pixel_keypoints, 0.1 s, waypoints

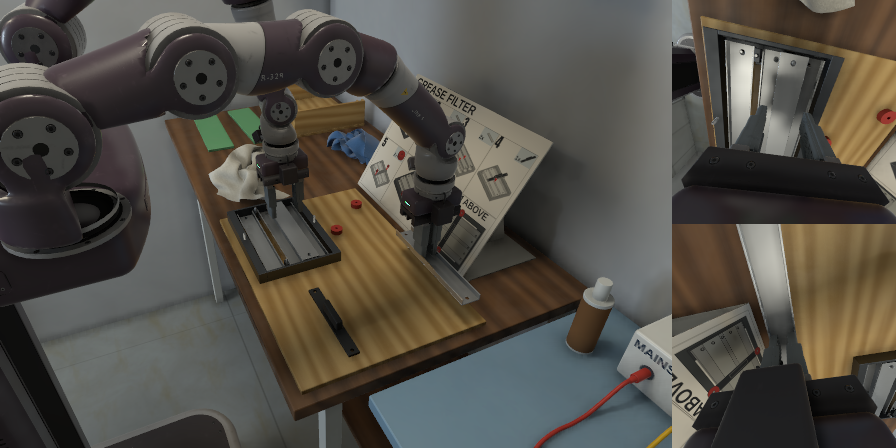R 166 43 905, 0 83 56, -91 23 -34, 12. L -107 -35 1025, 0 83 56, 91 -24 35, 47. Base. Camera 613, 0 -83 -56

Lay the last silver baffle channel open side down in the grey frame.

R561432427572512440553522440 L438361467470427469442448477 B500500500
